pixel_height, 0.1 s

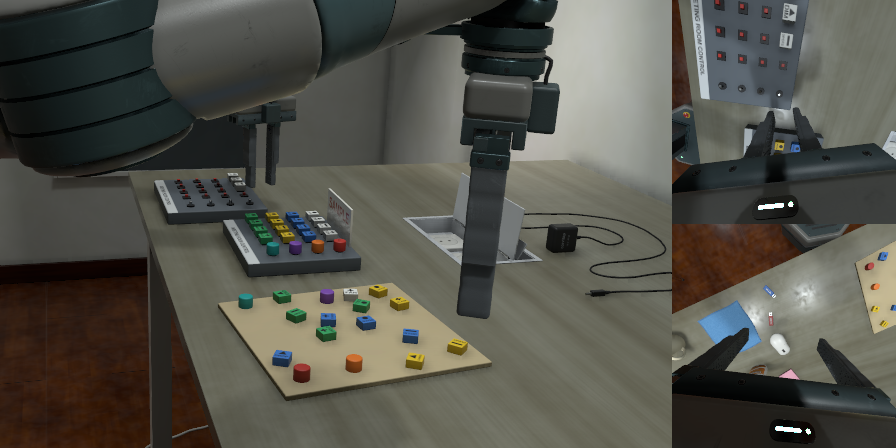R 134 251 672, 0 100 0, 21 0 98, 128. L -127 449 1654, 0 100 1, 83 -1 56, 34. Base. Camera 534, 2 31 95, 100 -5 0

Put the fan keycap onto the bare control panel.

R479269283 L274188089499478500500 B500500500
